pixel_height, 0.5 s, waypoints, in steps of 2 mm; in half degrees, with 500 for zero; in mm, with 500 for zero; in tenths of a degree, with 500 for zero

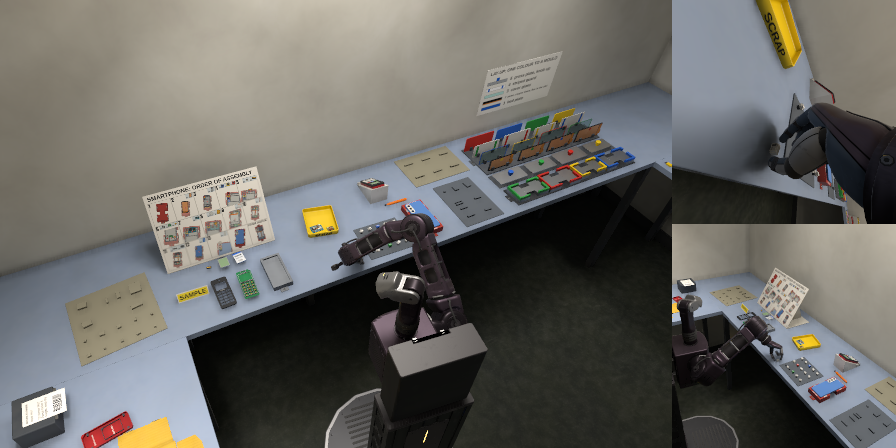R 109 1439 1223, 44 89 12, -15 -7 99, 13, tips 12 21 104, 13 58 105, 5 37 62, -8 33 55, -18 33 50. Base. Camera 2276, 1 72 70, 100 -1 0

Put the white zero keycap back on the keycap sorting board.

R360258416499500500501t501500501i500500500m500500500r500500500l500501499
